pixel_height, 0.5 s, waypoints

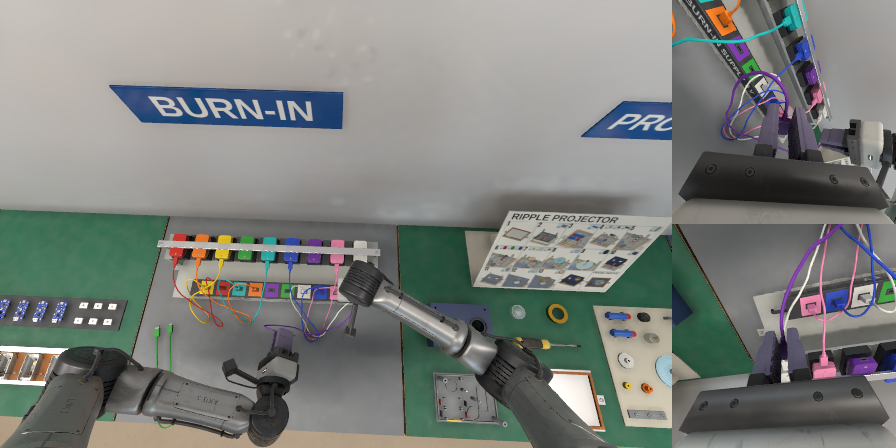R 51 765 100, 0 100 -1, -100 0 5, 11. L -129 748 -1, 2 49 87, 59 -71 38, 15. Base. Head 0 69. Camera 943, 0 93 36, 100 0 0

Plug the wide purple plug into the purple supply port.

R331292179500500500489 L263332191531521563485 B500500500
